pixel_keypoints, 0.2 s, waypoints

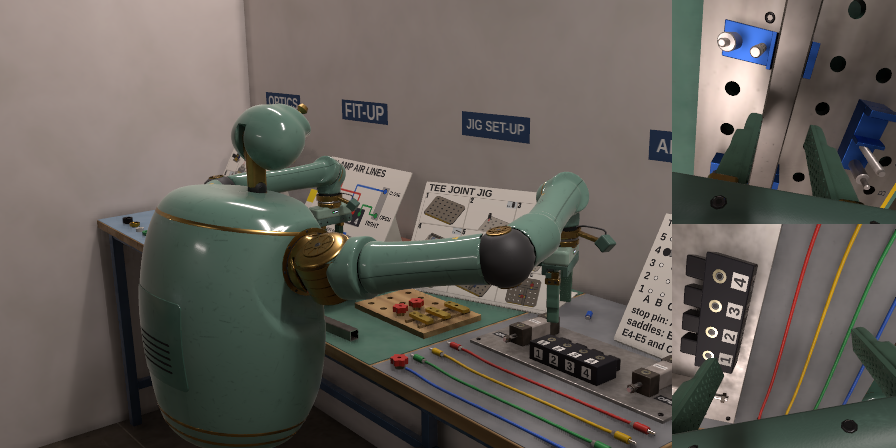R 419 152 1509, 4 97 24, -44 23 -87, 110. L -11 67 2169, 4 97 24, -82 17 -55, 38. Base. Camera 707, -4 -97 -25

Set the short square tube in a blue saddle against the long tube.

R722529499 L489468476482538476500532476 B500500500
